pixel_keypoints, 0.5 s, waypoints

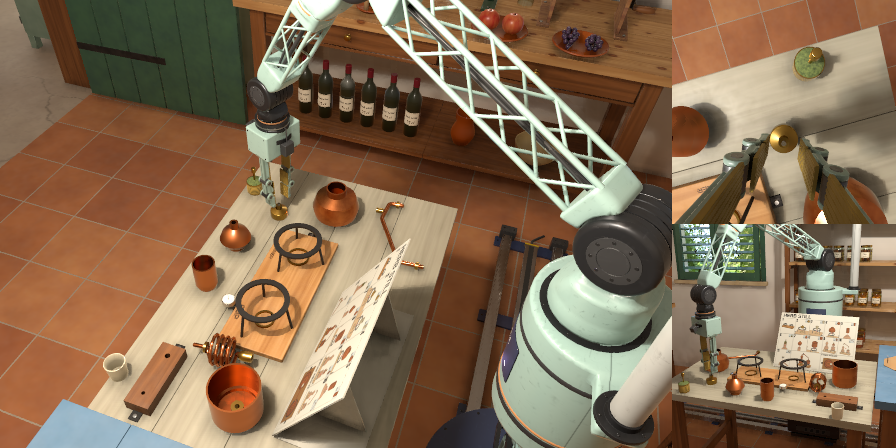R -165 -87 1670, -1 72 70, 68 -50 53, 44. Camera 1195, 3 -71 -70

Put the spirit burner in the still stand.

R441417514434474513451458513
